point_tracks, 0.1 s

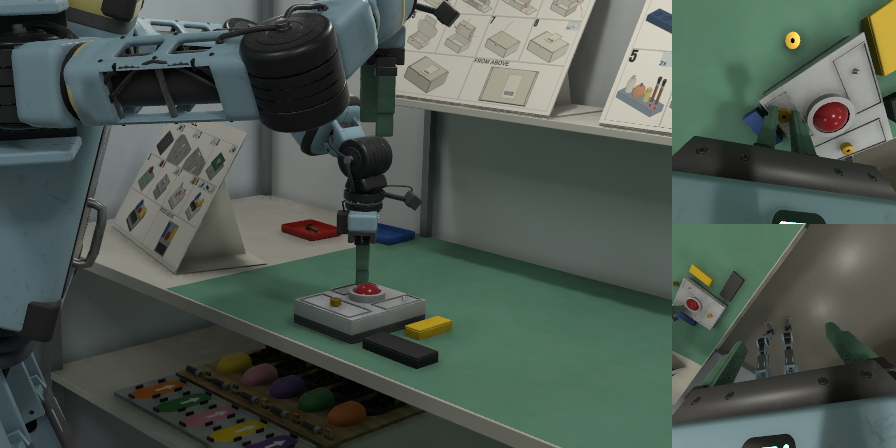R 50 -132 1362, -2 97 24, 13 24 -96, 110. L 45 90 1863, -2 97 24, -7 24 -97, 18. Base. Camera 1362, 2 -97 -23
0: (377.7, 21.5, 1.334)
1: (366.6, 111.4, 1.425)
2: (384.1, 126.1, 1.300)
10: (362.8, 207.4, 1.834)
11: (360.7, 278.5, 1.845)
12: (361.8, 272.2, 1.881)
base: (0.000, 0.000, 0.000)

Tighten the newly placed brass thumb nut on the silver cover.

0: (378.0, 22.0, 1.334)
1: (366.9, 111.8, 1.425)
2: (384.4, 126.6, 1.300)
10: (362.7, 207.9, 1.835)
11: (359.2, 278.4, 1.848)
12: (363.1, 273.2, 1.878)
